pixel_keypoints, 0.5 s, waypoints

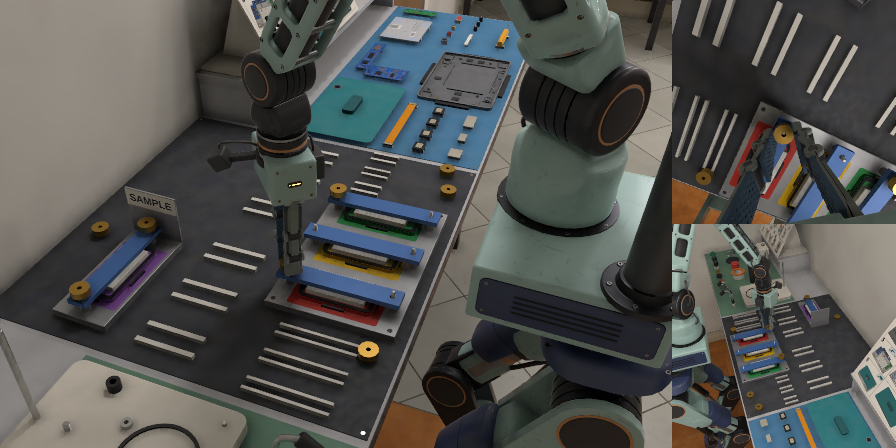R -67 43 965, 0 78 62, -34 -58 74, 25. Base. Camera 1477, 0 -79 -62

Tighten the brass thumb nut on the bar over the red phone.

R449441499453556503452531497 B500500500
